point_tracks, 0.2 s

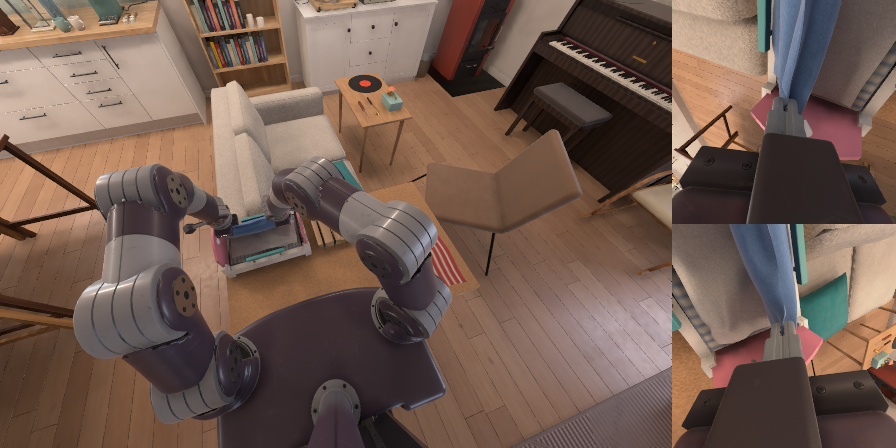R -199 -31 859, -13 8 99, -28 -96 4, 3. L -390 13 827, -27 21 94, 22 96 -15, 3. Base. Camera 878, 0 -52 -85
0: (278.1, 210.2, 0.741)
1: (282.6, 217.6, 0.859)
2: (280.9, 211.7, 0.860)
10: (219.9, 218.9, 0.714)
11: (226.9, 229.7, 0.825)
12: (226.0, 223.4, 0.829)
base: (0.000, 0.000, 0.000)

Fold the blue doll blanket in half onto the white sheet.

0: (279.5, 214.5, 0.742)
1: (283.5, 220.4, 0.861)
2: (281.9, 214.7, 0.861)
10: (221.4, 222.9, 0.716)
11: (227.9, 233.2, 0.827)
12: (226.9, 226.2, 0.831)
